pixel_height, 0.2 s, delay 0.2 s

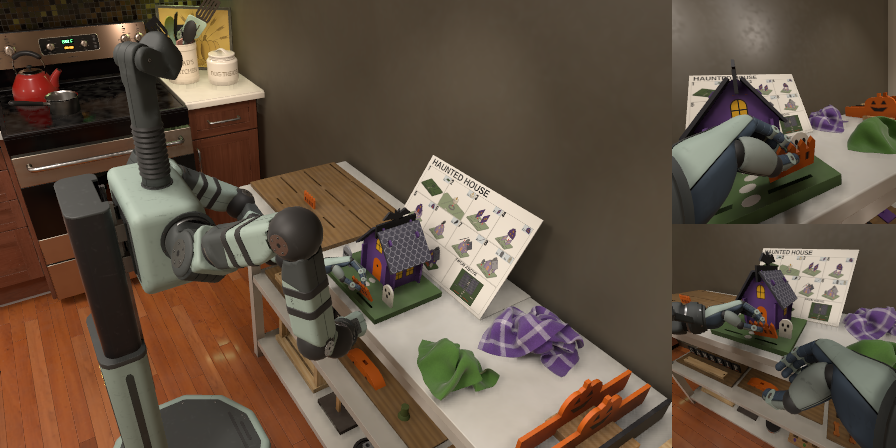R 32 862 907, -37 71 61, 85 0 52, 28, tips 13 19 104, 18 59 105, 3 60 106, -10 61 102. L 85 874 1064, 64 55 -54, -77 44 -47, 1, tips 13 -35 104, 18 -49 105, 4 -48 103, -10 -55 102. Base. Camera 943, 2 54 84, 100 -3 0

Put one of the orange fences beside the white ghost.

R338323081t500500500i501500500m500500500r500500500 L358285068500500499499t500485493i499506498m500507496r500499500 B500500500
